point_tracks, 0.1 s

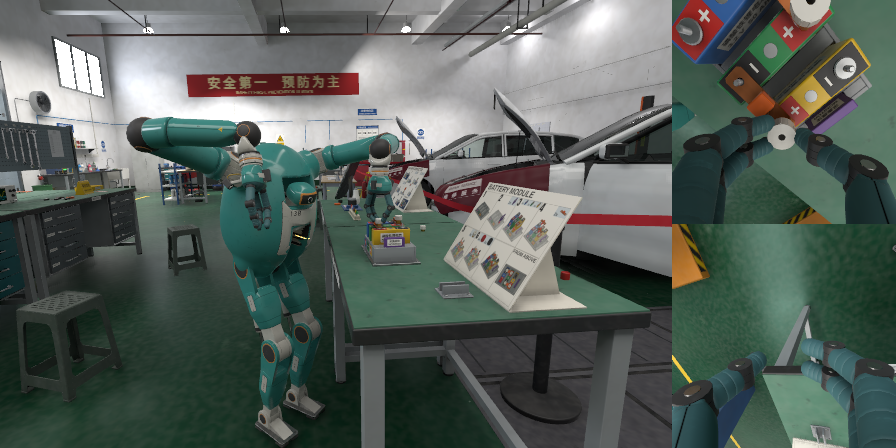R -196 -4 937, 16 98 -11, 13 9 99, 31, tips 0 -25 146, 12 24 147, -12 24 147. L 151 -21 1277, 1 98 19, 74 12 -66, 17, tips 0 18 145, 12 -17 146, -12 -17 146. Base. Camera 378, -3 -98 -19
0: (252.1, 176.2, 0.950)
1: (254.9, 220.7, 0.912)
2: (261.7, 222.5, 0.963)
3: (0.000, -0.025, 0.146)
4: (0.012, 0.024, 0.147)
5: (-0.012, 0.024, 0.147)
10: (378.8, 182.4, 1.255)
11: (382.8, 217.5, 1.265)
12: (374.1, 216.4, 1.289)
13: (0.000, 0.018, 0.145)
14: (0.012, -0.017, 0.146)
15: (-0.012, -0.017, 0.146)
base: (0.000, 0.000, 0.000)

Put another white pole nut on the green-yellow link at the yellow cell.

0: (252.1, 176.1, 0.950)
1: (254.9, 220.6, 0.912)
2: (261.7, 222.4, 0.963)
10: (378.6, 182.4, 1.253)
11: (379.6, 217.5, 1.265)
12: (376.8, 216.5, 1.286)
13: (0.000, 0.007, 0.141)
14: (0.012, -0.007, 0.143)
15: (-0.012, -0.009, 0.143)
